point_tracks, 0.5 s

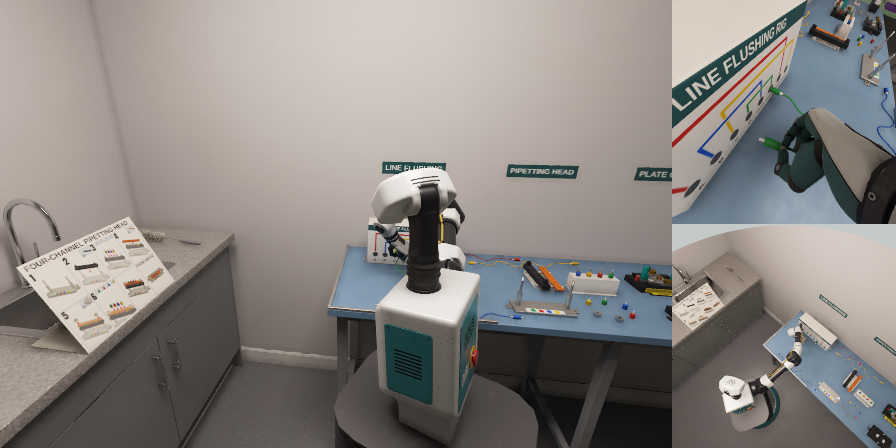R 273 151 1520, -14 74 66, 98 17 1, 0, tips 17 36 106, 19 53 108, 6 44 68, -10 41 60, -22 41 55. Base. Camera 746, 0 -94 -34
0: (403.7, 237.6, 1.441)
1: (394.2, 256.5, 1.520)
2: (398.7, 257.2, 1.520)
3: (0.017, 0.036, 0.106)
4: (0.019, 0.053, 0.108)
5: (0.006, 0.044, 0.068)
6: (-0.010, 0.041, 0.060)
7: (-0.022, 0.041, 0.055)
base: (0.000, 0.000, 0.000)

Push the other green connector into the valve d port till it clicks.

0: (411.2, 243.0, 1.464)
1: (401.5, 261.6, 1.541)
2: (405.8, 262.9, 1.539)
3: (0.017, 0.038, 0.105)
4: (0.019, 0.051, 0.107)
5: (0.007, 0.044, 0.067)
6: (-0.010, 0.042, 0.060)
7: (-0.021, 0.041, 0.055)
